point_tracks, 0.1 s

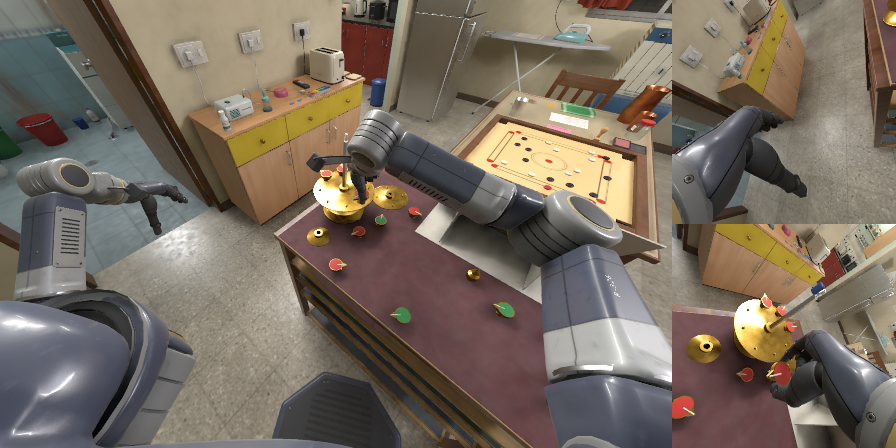R 64 -81 580, 14 64 76, -9 -75 65, 21, tips 15 22 124, 16 71 126, 6 45 63, -10 42 56, -22 42 51. L -460 -27 624, 0 65 76, -12 76 -64, 96, tips 15 12 123, 21 -106 124, 4 -106 125, -13 -107 122, -28 -104 102. Base. Head 12 49. Camera 1441, 0 -65 -76
0: (356.5, 151.2, 0.490)
1: (360.9, 197.3, 0.567)
2: (358.4, 186.7, 0.594)
3: (0.015, 0.022, 0.124)
4: (0.016, 0.071, 0.126)
5: (0.006, 0.045, 0.063)
6: (-0.010, 0.042, 0.056)
7: (-0.022, 0.042, 0.051)
10: (141.4, 178.8, 0.532)
11: (156.6, 229.4, 0.586)
12: (181.6, 198.9, 0.661)
13: (0.015, 0.012, 0.123)
14: (0.021, -0.106, 0.124)
15: (0.004, -0.106, 0.125)
16: (-0.013, -0.107, 0.122)
17: (-0.028, -0.104, 0.102)
base: (0.000, 0.000, 0.000)
head: (0.211, 0.861)

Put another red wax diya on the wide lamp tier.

0: (338.2, 148.6, 0.521)
1: (344.3, 190.6, 0.604)
2: (343.2, 184.4, 0.621)
3: (0.016, 0.033, 0.122)
4: (0.017, 0.059, 0.123)
7: (-0.021, 0.042, 0.051)
10: (141.4, 178.9, 0.532)
11: (156.6, 229.4, 0.586)
12: (181.6, 199.0, 0.661)
